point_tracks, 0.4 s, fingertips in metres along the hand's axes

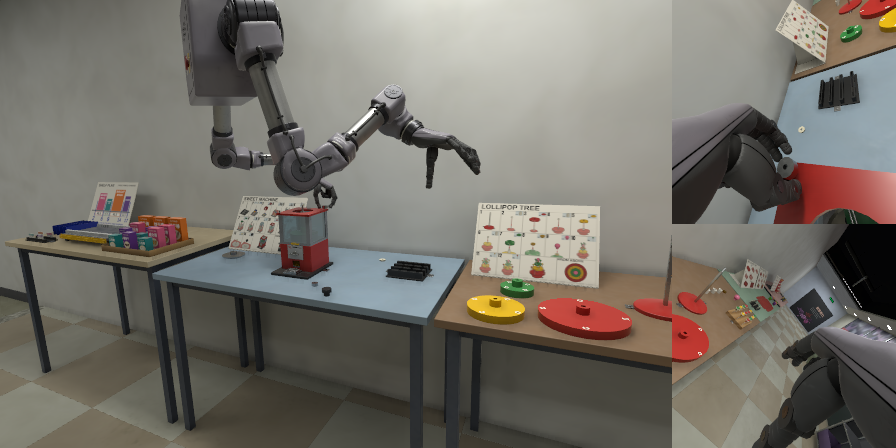R 287 -117 990, 23 96 -15, 89 -27 -38, 96, tips 15 -12 123, 26 105 124, 5 106 125, -16 106 122, -40 102 103. L -47 -80 1720, 3 98 19, -99 5 -15, 32, tips 15 -23 124, 23 -71 125, 5 -70 125, -11 -40 66, -27 -38 59. Base. Camera 524, -4 -98 -20
0: (438.0, 130.9, 1.008)
1: (428.2, 183.0, 1.011)
2: (474.8, 168.3, 0.968)
3 thumb: (0.015, -0.012, 0.123)
4 index: (0.026, 0.105, 0.124)
5 middle: (0.005, 0.106, 0.125)
6 ring: (-0.016, 0.106, 0.122)
7 little: (-0.040, 0.102, 0.103)
10: (323.2, 176.4, 1.697)
11: (318.0, 204.6, 1.716)
12: (330.0, 204.1, 1.724)
13 thumb: (0.015, -0.023, 0.124)
14 index: (0.023, -0.071, 0.125)
15 middle: (0.005, -0.070, 0.125)
16 ring: (-0.011, -0.040, 0.066)
17 little: (-0.027, -0.038, 0.059)
base: (0.000, 0.000, 0.000)

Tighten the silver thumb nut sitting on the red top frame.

0: (438.2, 130.7, 1.007)
1: (428.4, 182.9, 1.011)
2: (475.0, 168.1, 0.967)
10: (323.2, 176.2, 1.697)
11: (321.2, 205.0, 1.699)
12: (327.4, 203.2, 1.743)
16 ring: (-0.012, -0.041, 0.065)
